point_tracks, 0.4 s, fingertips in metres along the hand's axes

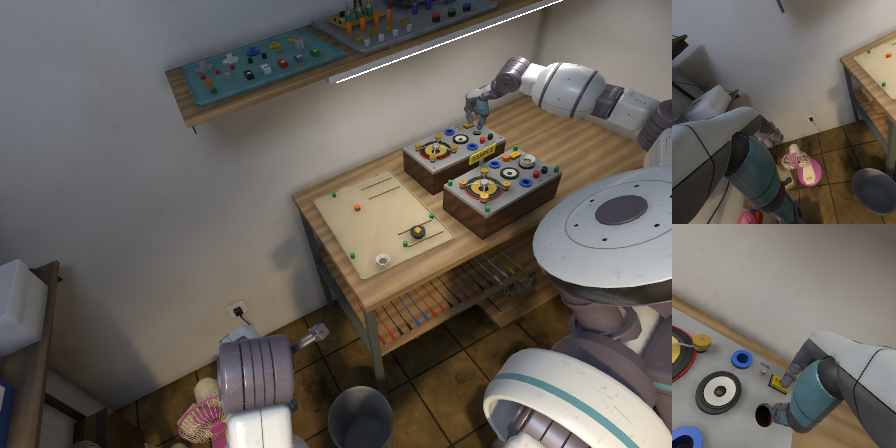R 527 -387 1443, 13 69 71, -40 -62 67, 14, tips 21 32 153, 23 80 153, 8 54 93. L -127 274 692, 16 70 69, 69 43 -59, 119, tips 21 14 152, 30 -130 154, 6 -130 154. Base. Camera 944, -16 -71 -69
0: (478.4, 91.3, 1.357)
1: (477.0, 122.9, 1.431)
2: (471.2, 118.9, 1.455)
3 thumb: (0.021, 0.032, 0.153)
4 index: (0.023, 0.080, 0.153)
5 middle: (0.008, 0.054, 0.093)
10: (243.6, 341.6, 0.609)
11: (288.4, 400.6, 0.651)
12: (244.0, 349.9, 0.733)
13 thumb: (0.021, 0.014, 0.152)
14 index: (0.030, -0.130, 0.154)
15 middle: (0.006, -0.130, 0.154)
base: (0.000, 0.000, 0.000)

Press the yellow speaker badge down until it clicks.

0: (477.4, 98.4, 1.383)
1: (477.5, 129.6, 1.452)
2: (471.0, 125.4, 1.479)
3 thumb: (0.021, 0.033, 0.153)
4 index: (0.021, 0.088, 0.156)
5 middle: (0.008, 0.055, 0.093)
10: (244.1, 338.8, 0.612)
11: (288.5, 397.9, 0.654)
12: (244.4, 347.8, 0.736)
base: (0.000, 0.000, -0.001)
